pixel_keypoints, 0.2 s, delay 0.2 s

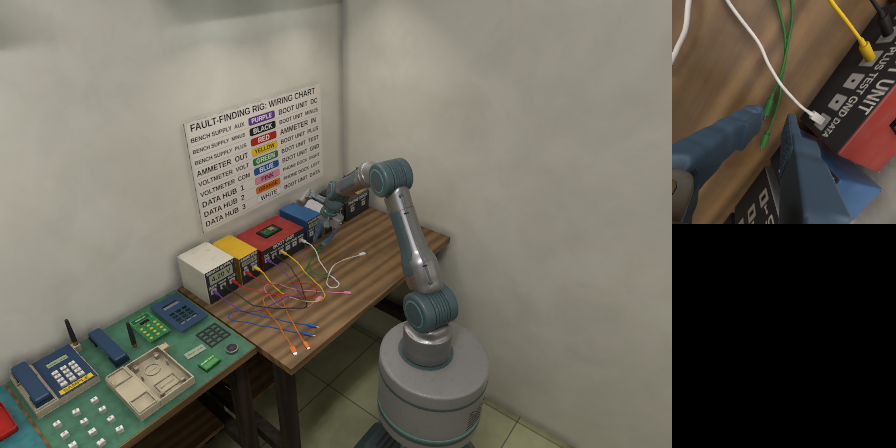R -75 60 1908, -34 74 58, -87 -49 10, 26. Base. Camera 1087, -1 -86 -51

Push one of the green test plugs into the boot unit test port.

R490497503485533504476524504 B500500500
